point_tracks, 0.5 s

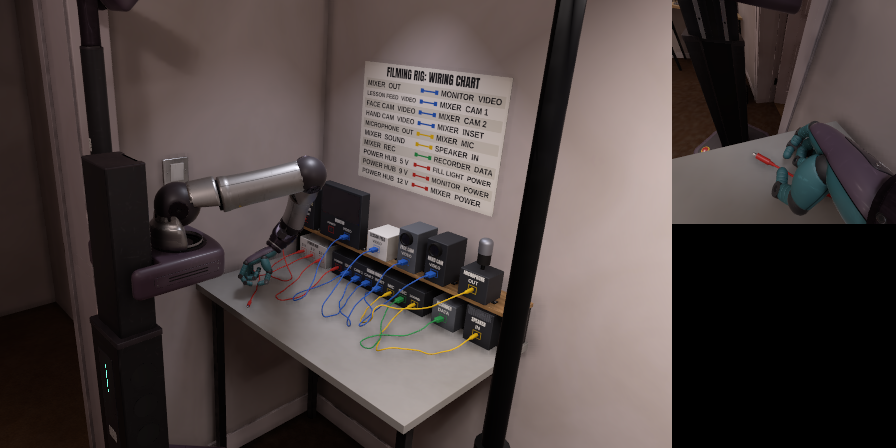R -259 203 1786, -2 100 -7, -100 -2 -6, 6, tips 17 32 107, 18 62 108, 6 44 74, -10 40 66, -22 39 60. Base. Camera 858, 5 -94 -34
0: (254.9, 248.8, 1.795)
1: (257.9, 286.4, 1.787)
2: (249.9, 286.3, 1.785)
3: (0.017, 0.032, 0.107)
4: (0.018, 0.062, 0.108)
5: (0.006, 0.044, 0.074)
6: (-0.010, 0.040, 0.066)
7: (-0.022, 0.039, 0.060)
base: (0.000, 0.000, 0.000)

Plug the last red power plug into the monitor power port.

0: (254.7, 250.5, 1.791)
1: (257.1, 288.3, 1.783)
2: (248.8, 288.0, 1.782)
3: (0.018, 0.030, 0.107)
4: (0.018, 0.063, 0.108)
6: (-0.010, 0.040, 0.067)
7: (-0.021, 0.038, 0.059)
